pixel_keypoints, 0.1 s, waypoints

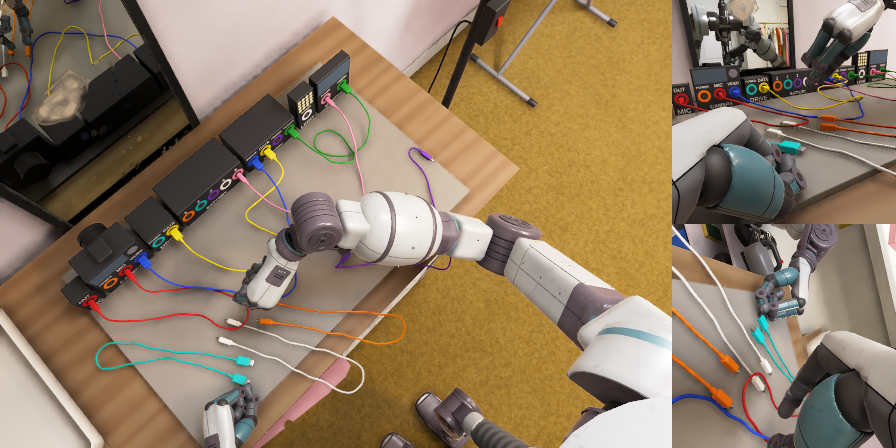R -184 125 1012, -56 7 82, -36 88 -32, 8, tips 21 38 153, 24 79 154, 9 54 93. L -188 372 1037, 29 -21 93, 53 85 3, 0, tips 46 -81 125, 29 -56 79, 8 -50 80. Base. Camera 1095, 0 -31 -95

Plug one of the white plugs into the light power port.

R434642518403621504396644502t500500499i500501500m500500500 L384805511416761509411749509t496500501i500500500m500501503 B500500500
